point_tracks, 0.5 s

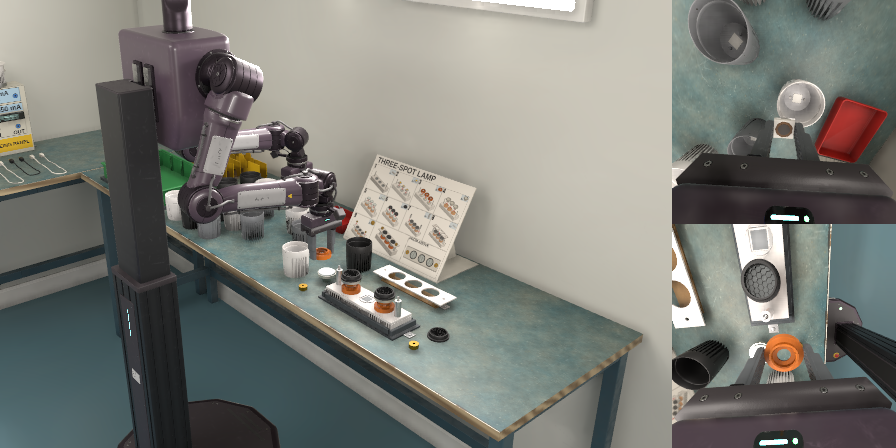R -40 79 2055, 0 92 40, -76 26 -60, 53. L -127 -81 2423, 0 92 40, 61 -31 73, 29. Base. Camera 1018, 0 -92 -40
0: (320.4, 211.5, 2.007)
1: (330.7, 247.4, 2.076)
2: (310.6, 254.7, 2.033)
10: (296.0, 164.2, 2.376)
11: (301.4, 196.5, 2.441)
12: (291.9, 200.8, 2.405)
base: (0.000, 0.000, 0.000)

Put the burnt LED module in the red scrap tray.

0: (321.8, 211.7, 2.009)
1: (330.7, 247.9, 2.076)
2: (313.0, 254.3, 2.038)
10: (297.1, 164.5, 2.379)
11: (301.5, 197.1, 2.441)
12: (293.6, 200.6, 2.411)
base: (0.079, 0.000, 0.000)
